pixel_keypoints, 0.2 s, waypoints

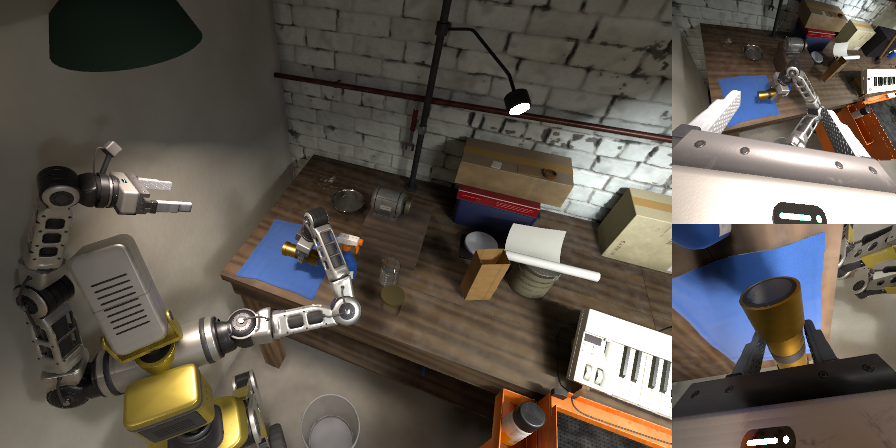R -112 107 1230, -25 59 77, -37 67 -64, 51. L -365 -64 791, 68 2 73, 65 45 -61, 110. Base. Camera 1100, -1 -69 -72

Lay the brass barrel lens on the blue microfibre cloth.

R470516513467535509460554515 L280450499 B500500500
